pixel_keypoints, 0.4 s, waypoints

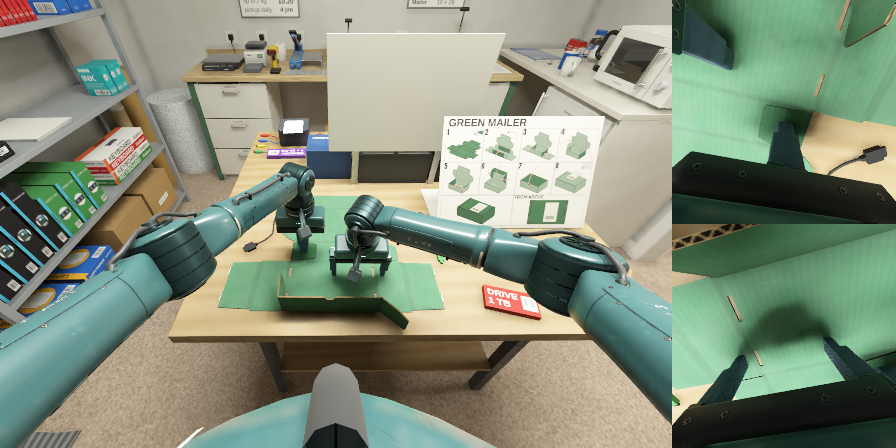R 54 111 681, 0 60 80, -100 -1 1, 105. L -83 60 730, 0 73 68, -100 0 0, 0. Base. Head 0 43. Camera 561, 0 -73 -68

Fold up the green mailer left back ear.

R526532513549573511495572511 L462475492462529493470529493 B500500500
